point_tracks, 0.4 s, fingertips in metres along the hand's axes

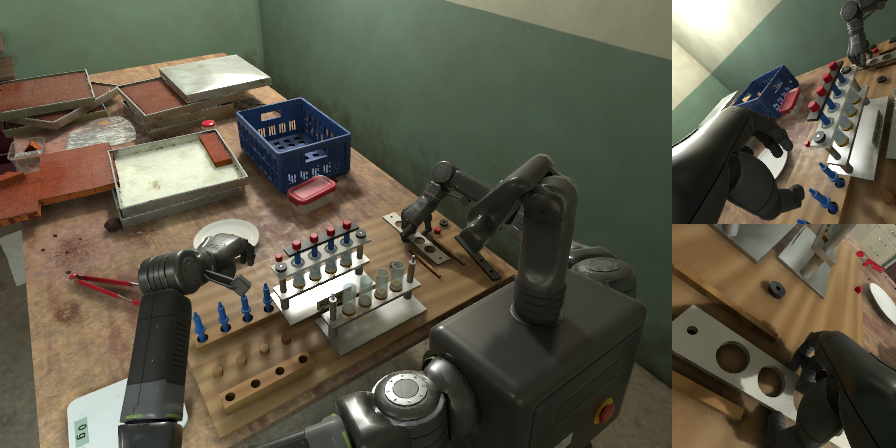R 249 48 1352, -1 79 62, -85 32 -41, 32, tips 16 15 108, 16 79 109, 6 44 74, -10 40 66, -21 39 59. L -191 97 864, 9 53 84, -27 83 -49, 39, tips 15 -20 124, 24 -74 125, 7 -74 125, -10 -40 66, -21 -39 60. Base. Camera 886, 1 -78 -62
0: (419.2, 207.2, 1.278)
1: (420.6, 235.4, 1.362)
2: (407.8, 240.9, 1.341)
3 thumb: (0.016, 0.015, 0.108)
4 index: (0.016, 0.079, 0.109)
5 middle: (0.006, 0.044, 0.074)
6 ring: (-0.010, 0.040, 0.066)
7 little: (-0.021, 0.039, 0.059)
10: (221.6, 241.8, 0.763)
11: (234.4, 284.6, 0.849)
12: (245.6, 258.4, 0.878)
13 thumb: (0.015, -0.020, 0.124)
14 index: (0.024, -0.074, 0.125)
15 middle: (0.007, -0.074, 0.125)
16 ring: (-0.010, -0.040, 0.066)
17 little: (-0.021, -0.039, 0.060)
base: (0.000, 0.000, 0.000)

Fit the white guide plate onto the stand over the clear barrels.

0: (419.0, 208.3, 1.279)
1: (419.7, 236.7, 1.363)
2: (408.4, 241.5, 1.344)
3 thumb: (0.016, 0.019, 0.106)
4 index: (0.016, 0.074, 0.107)
5 middle: (0.006, 0.044, 0.073)
6 ring: (-0.010, 0.040, 0.065)
7 little: (-0.021, 0.039, 0.058)
10: (221.7, 241.8, 0.762)
11: (234.5, 284.6, 0.849)
12: (245.6, 258.3, 0.878)
14 index: (0.024, -0.073, 0.125)
